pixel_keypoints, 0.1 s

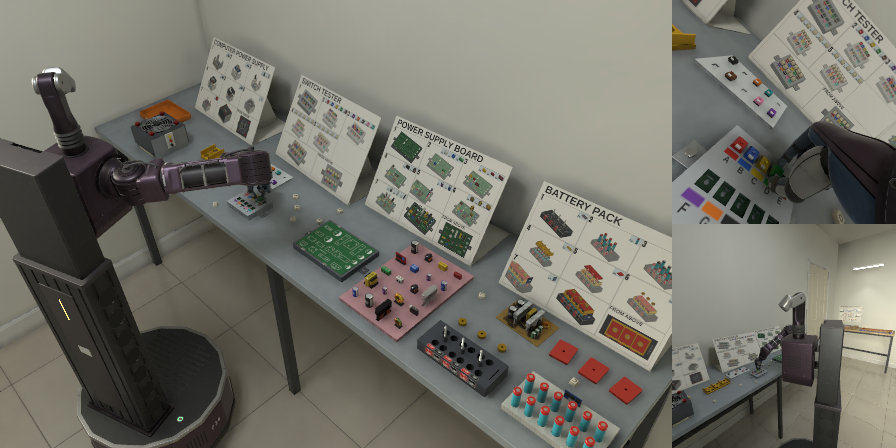R -248 -90 1986, 6 77 63, 75 -46 49, 5, tips 13 25 104, 13 50 105, 6 37 59, -9 34 53, -18 34 47. Base. Camera 1210, -6 -77 -64

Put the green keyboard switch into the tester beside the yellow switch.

R418412500422459502426456499t500501500i500499500m500500501r500500499l500500500 B500500500
